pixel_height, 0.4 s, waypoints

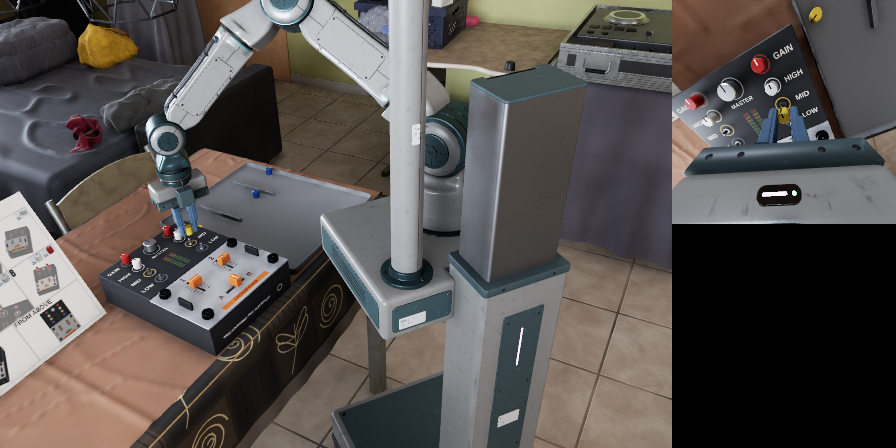R -365 722 1088, 0 100 0, 82 0 57, 16. Base. Camera 842, -3 56 83, 100 6 0

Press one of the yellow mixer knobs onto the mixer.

R186227118500500501484 B500500500
